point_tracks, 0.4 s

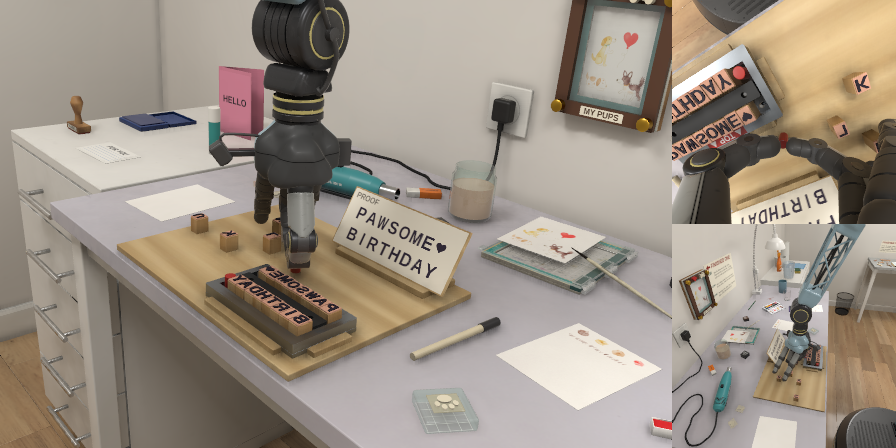R -54 40 855, -5 93 37, -19 -38 91, 6, tips 0 -16 158, 30 120 161, 0 13 160, -30 120 161. Base. Camera 399, 5 -92 -38
0: (295.4, 163.8, 0.811)
1: (293.9, 259.1, 0.844)
2: (291.2, 250.6, 0.867)
3: (0.000, -0.016, 0.158)
4: (0.030, 0.120, 0.161)
5: (0.000, 0.013, 0.160)
6: (-0.030, 0.120, 0.161)
base: (0.000, 0.000, 0.000)

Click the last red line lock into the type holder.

0: (283.5, 137.7, 0.785)
1: (278.6, 235.9, 0.821)
2: (283.4, 230.0, 0.839)
3: (0.000, -0.015, 0.157)
4: (0.030, 0.114, 0.166)
5: (0.000, 0.010, 0.158)
6: (-0.030, 0.113, 0.167)
